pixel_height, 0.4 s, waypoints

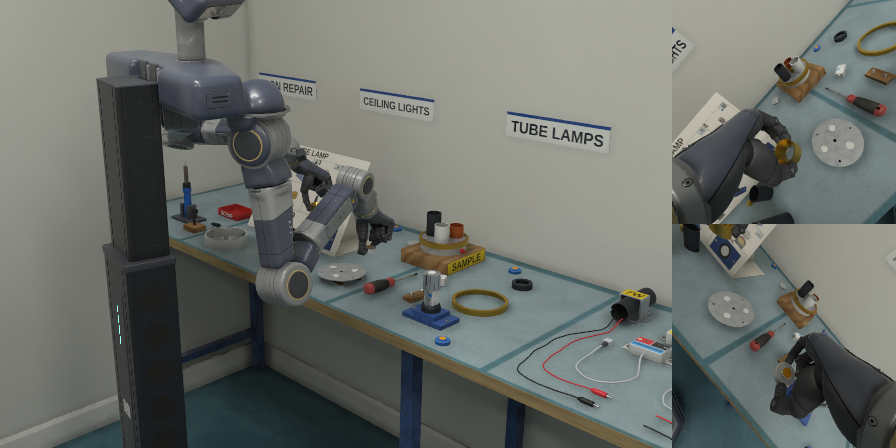R 79 699 1904, -1 100 0, 47 1 88, 19, tips 16 23 107, 17 69 107, 6 45 63, -10 43 56, -22 42 50. L -54 658 2173, 1 100 0, -88 1 -47, 32, tips 15 -22 124, 24 -69 125, 7 -70 125, -10 -43 56, -22 -42 51. Base. Camera 858, 0 31 95, 100 0 0

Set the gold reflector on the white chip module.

R369251159500500500485t500504498i501493498m500500500r500500500l500500500 L316204199500499501485t502478494i499511497m500510497r500500500l500500500 B511377547
